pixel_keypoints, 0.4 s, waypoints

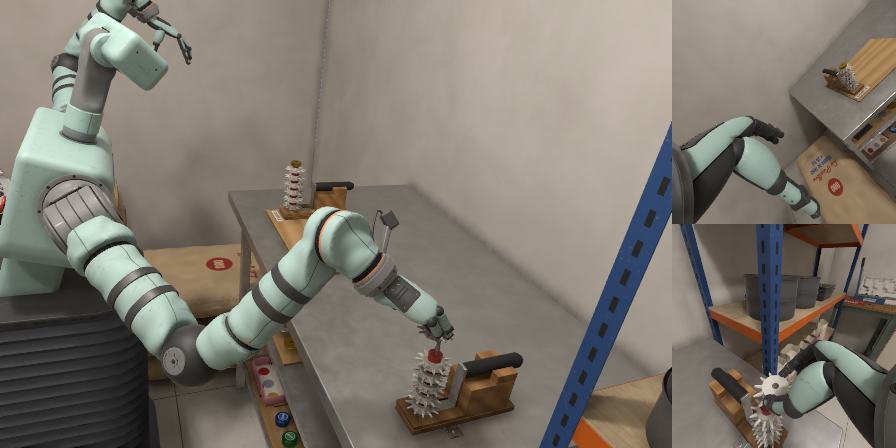R 144 148 729, 43 56 70, 59 41 -69, 17, tips 13 19 104, 12 59 105, 5 37 56. L -469 -464 1420, -12 90 43, -92 7 -39, 81, tips 13 10 103, 18 -89 104, 3 -89 105. Base. Camera 619, 11 -90 -43

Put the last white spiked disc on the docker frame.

R576601520597652510608663524t500505499i500496499m500500500 L333186500 B500500500
